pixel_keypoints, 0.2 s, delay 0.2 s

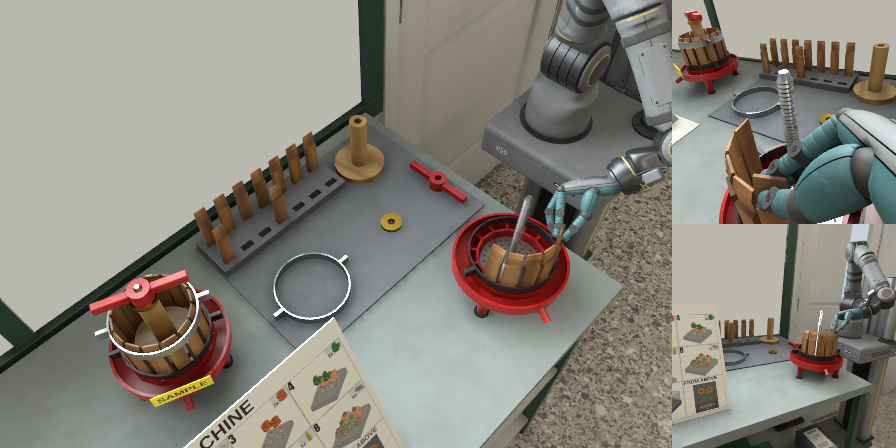R 369 13 998, -35 93 14, -81 -37 45, 2, tips 12 30 105, 20 43 106, 6 46 105. Base. Camera 1024, -6 -59 -80

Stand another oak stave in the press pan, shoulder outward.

R750414508726519510716514508t503512496i499498498m500496498 B500500500
